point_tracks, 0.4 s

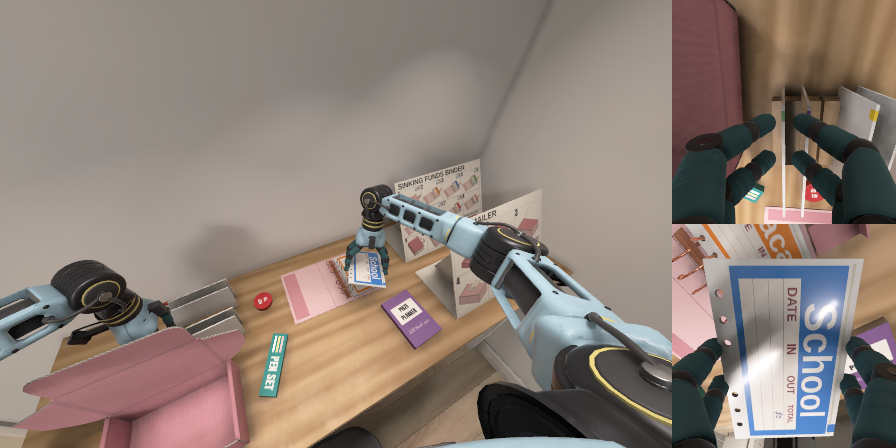R 92 127 696, -7 89 45, 100 9 -2, 100, tips 19 -57 132, 19 59 132, -19 58 132, -19 -58 132. L -390 260 506, 0 74 68, -48 -59 65, 14, tips 19 15 131, 19 -15 131, -19 -15 131, -19 15 131. Base. Camera 1483, 0 -73 -68
0: (370.3, 230.2, 0.642)
1: (345.5, 262.1, 0.697)
2: (384.0, 265.9, 0.695)
3: (0.019, -0.057, 0.132)
4: (0.019, 0.059, 0.132)
5: (-0.019, 0.058, 0.132)
6: (-0.019, -0.058, 0.132)
10: (128.9, 313.9, 0.424)
11: (162.1, 331.6, 0.516)
12: (161.9, 345.5, 0.495)
13: (0.019, 0.015, 0.131)
14: (0.019, -0.015, 0.131)
15: (-0.019, -0.015, 0.131)
16: (-0.019, 0.015, 0.131)
base: (0.000, 0.000, 0.000)

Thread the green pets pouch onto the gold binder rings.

0: (374.2, 220.3, 0.656)
1: (353.7, 252.2, 0.718)
2: (384.1, 247.7, 0.739)
3: (0.019, -0.044, 0.134)
4: (0.019, 0.037, 0.135)
5: (-0.019, 0.037, 0.135)
6: (-0.019, -0.038, 0.135)
10: (129.8, 315.0, 0.425)
11: (162.8, 332.4, 0.518)
12: (162.6, 346.1, 0.496)
